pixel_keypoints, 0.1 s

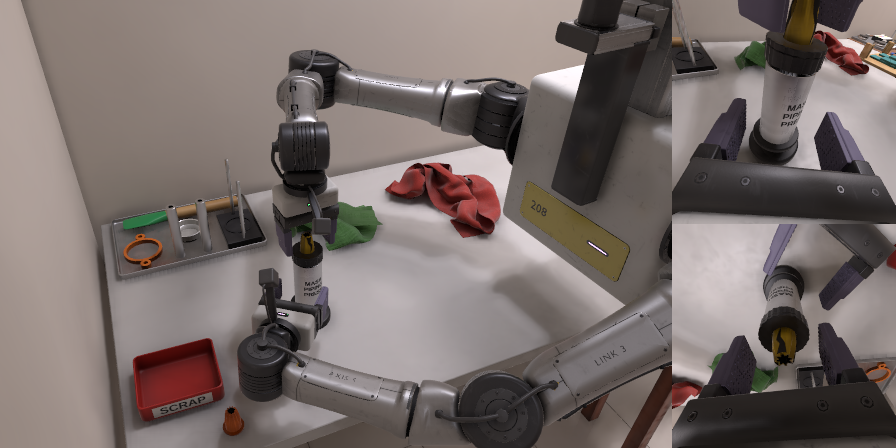R -49 24 923, -1 81 58, -89 26 -37, 66. L -61 121 935, 25 -49 84, 97 15 -20, 72. Base. Camera 742, 1 -81 -58

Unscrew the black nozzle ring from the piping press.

R469445514 L448661545495601539445587538 B500500500
